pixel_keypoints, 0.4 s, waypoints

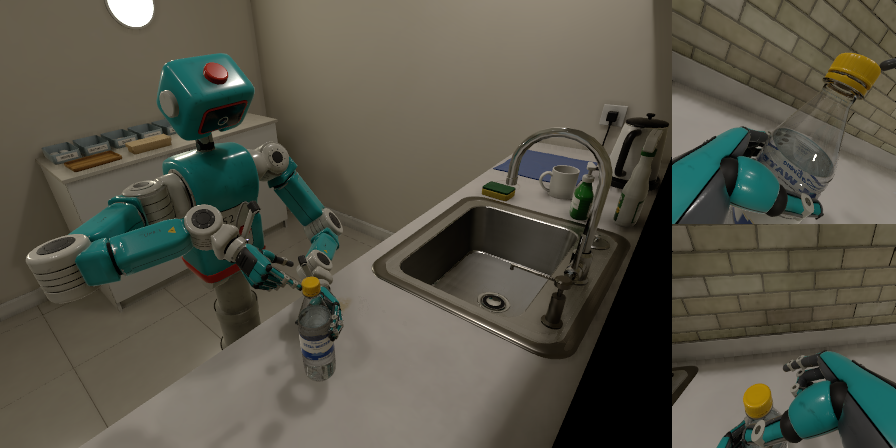R -70 83 636, 81 34 47, 30 45 -84, 40, tips 10 -3 82, 10 64 83, 4 29 49, -7 26 44, -14 25 39. L -38 182 701, -43 58 -69, -90 -17 41, 55, tips 9 1 83, 13 -64 83, 2 -63 84, -9 -64 82, -19 -63 70. Camera 617, -6 -87 -49

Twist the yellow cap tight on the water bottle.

R377523453441548475451581469t499500500i500500500m500500500r500500500l500500500 L510573489469634481499647491t504454490i500526500m501512499r500508501l499502500
